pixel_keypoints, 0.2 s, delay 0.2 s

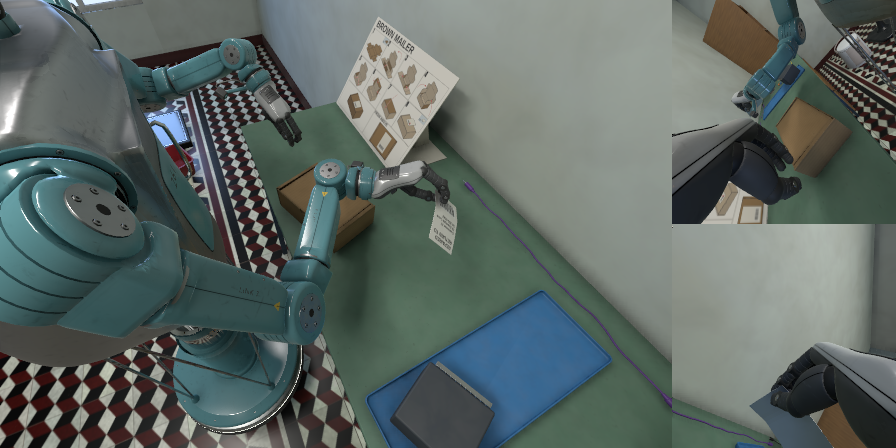R 211 -57 647, 83 45 34, 53 -43 -73, 0, tips 15 41 124, 21 52 126, 4 52 125. L -125 -227 840, 26 57 78, -63 -51 58, 20, tips 15 -29 124, 21 -64 126, 4 -64 125. Base. Camera 1467, -2 -61 -79

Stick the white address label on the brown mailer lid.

R557412500598461500605453500t501508498i499493498m500497499 L433312500447366503457376497t500500500i500500500m500500500 B500500580
